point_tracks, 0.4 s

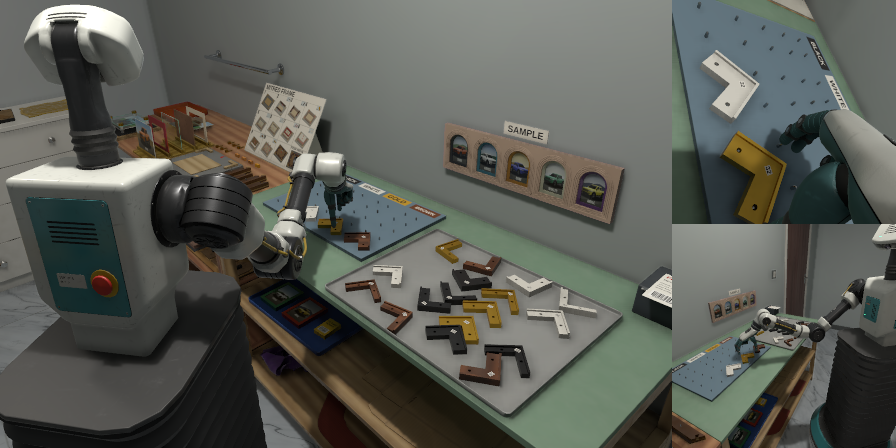R -2 -27 1509, 8 87 48, 9 -49 87, 83, tips 15 -3 124, 24 96 125, 6 96 125, -10 40 66, -22 39 60. Base. Camera 754, -6 -88 -47
0: (330.8, 176.5, 1.451)
1: (332.7, 222.4, 1.464)
2: (335.7, 205.7, 1.554)
3: (0.015, -0.003, 0.124)
4: (0.024, 0.096, 0.125)
5: (0.006, 0.096, 0.125)
6: (-0.010, 0.040, 0.066)
7: (-0.022, 0.039, 0.060)
base: (0.000, 0.000, 0.000)

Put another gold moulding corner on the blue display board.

0: (331.5, 176.6, 1.449)
1: (333.2, 222.6, 1.463)
2: (336.3, 205.8, 1.553)
6: (-0.010, 0.040, 0.065)
7: (-0.021, 0.039, 0.060)
base: (-0.019, -0.022, -0.124)
